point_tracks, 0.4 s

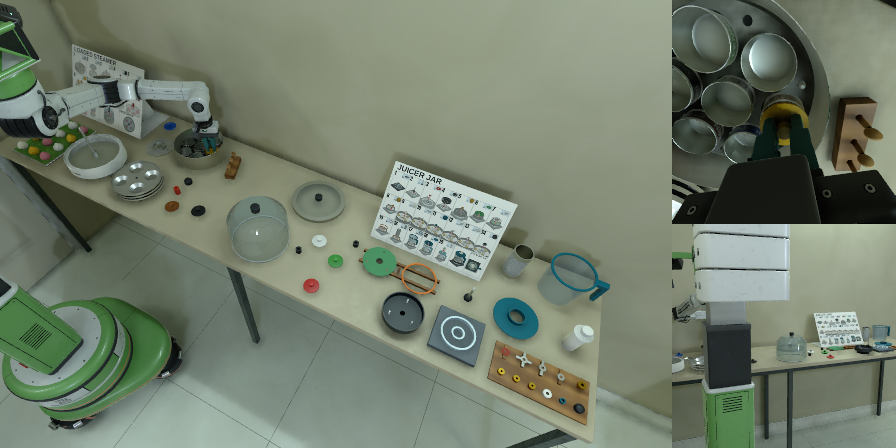R -531 -326 1609, -4 61 79, 100 0 6, 16. Base. Camera 1977, 4 -61 -79
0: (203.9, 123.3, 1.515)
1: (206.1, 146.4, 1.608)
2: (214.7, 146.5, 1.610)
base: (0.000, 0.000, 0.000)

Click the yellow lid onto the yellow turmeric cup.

0: (204.5, 126.2, 1.526)
1: (207.8, 149.0, 1.620)
2: (214.1, 149.0, 1.621)
